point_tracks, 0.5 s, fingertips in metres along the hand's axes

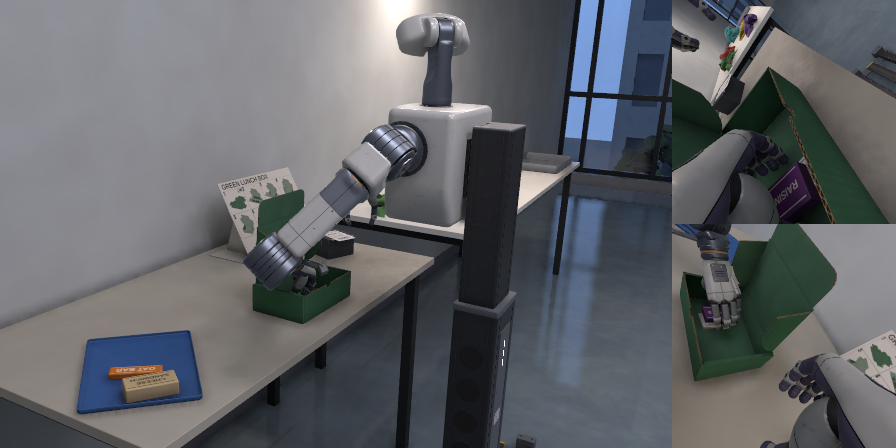R 76 -8 2060, -4 96 26, -98 1 -18, 57, tips 15 11 124, 21 83 125, 4 83 125, -13 84 122, -27 85 109. L -104 212 1875, -22 89 41, -47 27 -84, 67, tips 15 -6 124, 21 -88 126, 4 -88 125, -13 -89 122, -27 -90 109. Base. Camera 1509, 3 -96 -26
0: (361.0, 183.0, 2.029)
1: (371.1, 220.3, 2.067)
2: (347.1, 220.5, 2.053)
3 thumb: (0.015, 0.011, 0.124)
4 index: (0.021, 0.083, 0.125)
5 middle: (0.004, 0.083, 0.125)
6 ring: (-0.013, 0.084, 0.122)
7 little: (-0.027, 0.085, 0.109)
10: (307.2, 260.9, 1.826)
11: (290.7, 302.7, 1.838)
12: (306.3, 291.7, 1.912)
13 thumb: (0.015, -0.006, 0.124)
14 index: (0.021, -0.088, 0.126)
15 middle: (0.004, -0.088, 0.125)
16 ring: (-0.013, -0.089, 0.122)
17 little: (-0.027, -0.090, 0.109)
base: (0.000, 0.000, 0.000)

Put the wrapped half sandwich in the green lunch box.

0: (361.0, 183.0, 2.029)
1: (371.2, 220.3, 2.067)
2: (347.1, 220.5, 2.053)
3 thumb: (0.015, 0.010, 0.124)
4 index: (0.021, 0.082, 0.125)
5 middle: (0.004, 0.082, 0.125)
6 ring: (-0.012, 0.083, 0.122)
10: (310.2, 239.7, 1.795)
11: (293.3, 282.4, 1.807)
12: (309.2, 272.0, 1.881)
16 ring: (-0.012, -0.089, 0.122)
